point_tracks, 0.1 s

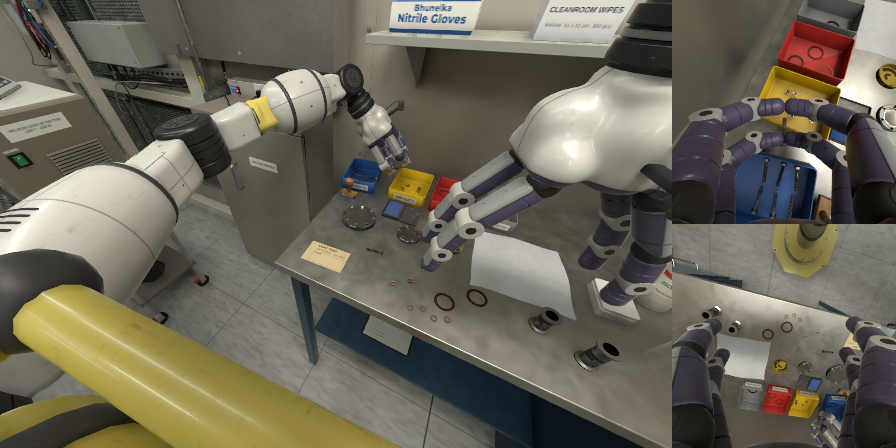R 261 51 348, 0 73 68, -97 -16 16, 202, tips 29 -117 235, 29 116 235, -29 116 235, -29 -116 235. L 241 -221 884, 63 63 46, -13 67 -73, 0, tips 29 12 210, 29 -11 210, -29 -13 210, -29 13 211. Camera 538, 0 -73 -68
0: (567.8, 190.2, 0.266)
1: (600.0, 272.0, 0.330)
2: (434.1, 244.5, 0.366)
3: (0.029, -0.117, 0.235)
4: (0.029, 0.116, 0.235)
5: (-0.029, 0.116, 0.235)
6: (-0.029, -0.116, 0.235)
10: (382.4, 138.4, 0.828)
11: (399.8, 165.1, 0.876)
12: (399.4, 162.5, 0.891)
13: (0.029, 0.012, 0.210)
14: (0.029, -0.011, 0.210)
15: (-0.029, -0.013, 0.210)
16: (-0.029, 0.013, 0.211)

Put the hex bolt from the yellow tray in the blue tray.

0: (567.2, 189.9, 0.266)
1: (600.2, 271.8, 0.329)
2: (433.9, 244.7, 0.366)
10: (368.0, 137.0, 0.844)
11: (387.6, 161.4, 0.895)
12: (386.9, 158.8, 0.909)
13: (0.029, 0.011, 0.210)
14: (0.029, -0.008, 0.209)
15: (-0.029, -0.010, 0.209)
16: (-0.029, 0.009, 0.209)
